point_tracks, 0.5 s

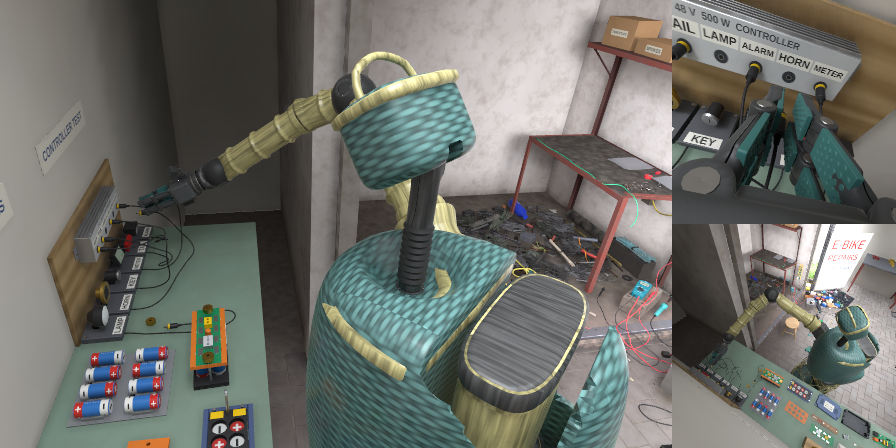R -558 -57 1421, -91 41 3, -19 -50 85, 12. Base. Camera 896, 4 -86 -50
0: (183.5, 186.9, 1.417)
1: (146.4, 206.2, 1.407)
2: (147.9, 201.2, 1.435)
base: (0.000, 0.000, 0.000)

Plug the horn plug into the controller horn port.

0: (178.7, 188.1, 1.415)
1: (141.7, 206.2, 1.411)
2: (142.7, 203.1, 1.428)
